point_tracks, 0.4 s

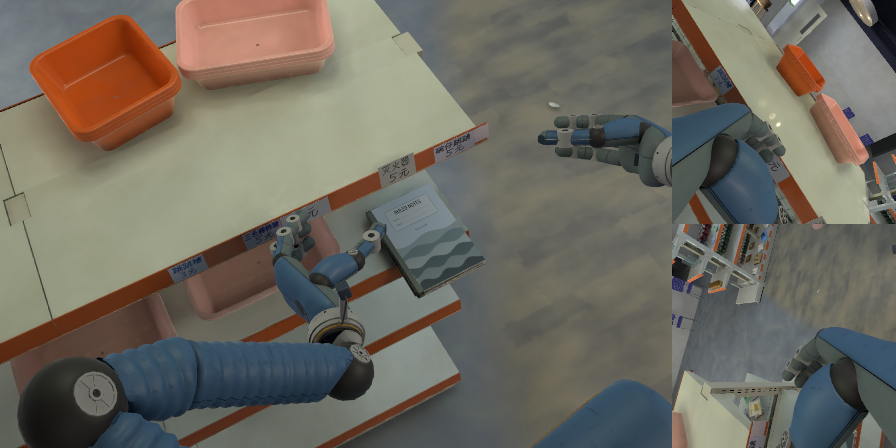R 430 -176 1377, -90 -10 43, 44 -24 86, 127, tips 27 -1 198, 37 150 200, 7 152 199, -22 152 194. L 2 9 1280, 43 -63 65, 87 10 -47, 129, tips 27 2 198, 37 -152 200, 7 -155 199, -22 -152 194. Camera 1523, -8 -53 -85
0: (624.9, 134.7, 1.325)
1: (551.3, 137.0, 1.313)
2: (564.5, 126.9, 1.440)
3: (0.027, -0.001, 0.198)
4: (0.037, 0.150, 0.200)
5: (0.007, 0.152, 0.199)
6: (-0.022, 0.152, 0.194)
10: (305.9, 272.8, 1.202)
11: (373.7, 232.2, 1.245)
12: (300.7, 223.6, 1.316)
13: (0.027, 0.002, 0.198)
14: (0.037, -0.152, 0.200)
15: (0.007, -0.155, 0.199)
16: (-0.022, -0.152, 0.194)

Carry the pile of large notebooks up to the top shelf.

0: (604.1, 167.8, 1.427)
1: (538.8, 167.1, 1.407)
2: (544.5, 169.8, 1.532)
3: (0.027, 0.005, 0.198)
4: (0.037, 0.143, 0.200)
5: (0.007, 0.144, 0.199)
6: (-0.022, 0.144, 0.194)
10: (326.1, 297.7, 1.300)
11: (385.1, 252.8, 1.322)
12: (334.7, 257.4, 1.418)
13: (0.026, -0.006, 0.198)
14: (0.037, -0.144, 0.200)
15: (0.007, -0.146, 0.199)
16: (-0.022, -0.144, 0.194)
